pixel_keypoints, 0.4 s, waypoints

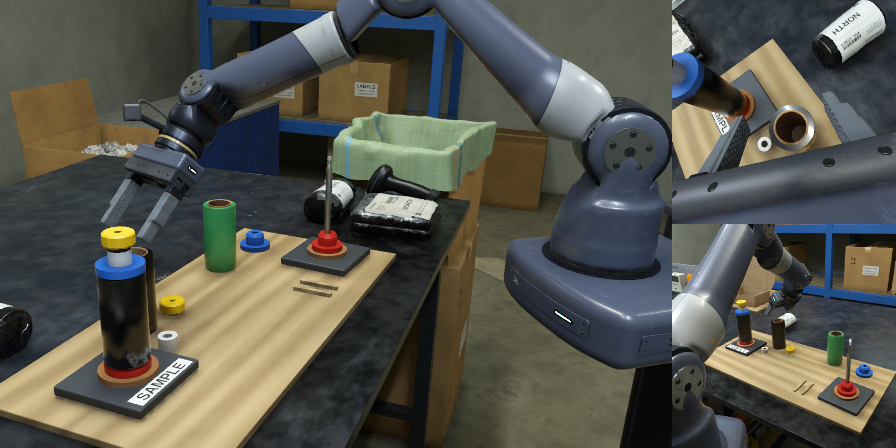R -293 3 958, -46 85 -25, -75 -23 61, 80. Base. Camera 509, 3 -94 -33

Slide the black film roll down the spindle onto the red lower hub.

R341449519 B500500500
